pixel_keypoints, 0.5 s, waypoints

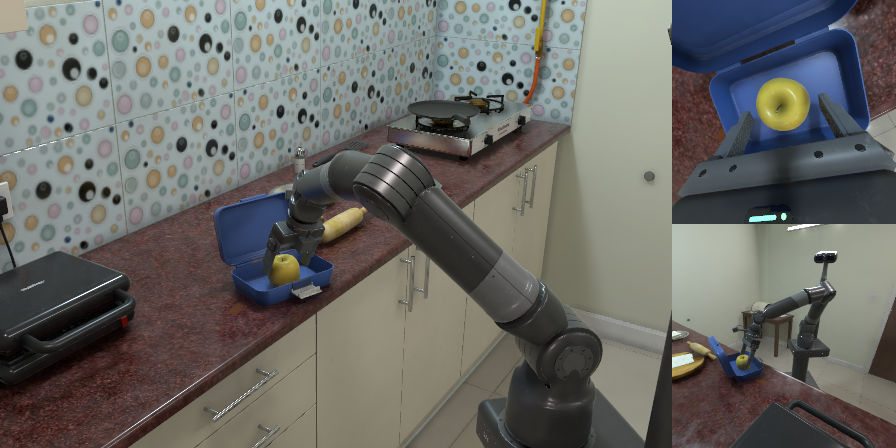R -112 91 1702, -29 74 61, 81 -16 57, 93. Camera 795, 1 -92 -38

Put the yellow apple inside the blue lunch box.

R476444460436515457486500465
